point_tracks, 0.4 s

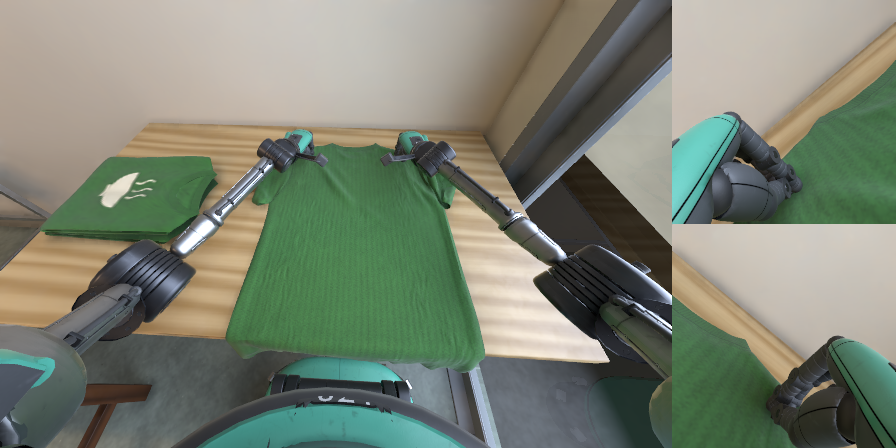R 198 -210 707, -1 18 98, -5 -98 18, 0, tips 16 47 122, 22 52 126, 7 48 124, -13 47 122, -27 49 110. L -84 -218 717, 10 18 98, -20 97 -16, 0, tips 13 -50 122, 21 -47 124, 5 -53 125, -12 -47 121, -28 -49 109. Base. Head 3 46. Camera 1265, -1 -59 -81
0: (411.0, 135.1, 0.589)
1: (398.1, 159.5, 0.706)
2: (397.5, 153.6, 0.709)
3: (0.016, 0.047, 0.122)
4: (0.022, 0.052, 0.126)
5: (0.007, 0.048, 0.124)
6: (-0.013, 0.047, 0.122)
7: (-0.027, 0.049, 0.110)
10: (299.3, 133.4, 0.600)
11: (308.1, 157.7, 0.715)
12: (309.4, 152.0, 0.719)
13: (0.013, -0.050, 0.122)
14: (0.021, -0.047, 0.124)
15: (0.005, -0.053, 0.125)
16: (-0.012, -0.047, 0.121)
17: (-0.028, -0.049, 0.109)
base: (0.000, 0.000, 0.000)
head: (0.051, 0.798)

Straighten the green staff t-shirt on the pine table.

0: (409.9, 134.6, 0.598)
1: (397.5, 158.8, 0.714)
2: (396.8, 153.0, 0.718)
3: (0.021, 0.080, 0.100)
4: (0.018, 0.026, 0.113)
5: (0.005, 0.038, 0.118)
10: (299.9, 133.3, 0.609)
11: (308.4, 157.6, 0.724)
12: (309.7, 152.0, 0.728)
13: (0.021, -0.083, 0.100)
14: (0.018, -0.024, 0.113)
15: (0.005, -0.041, 0.120)
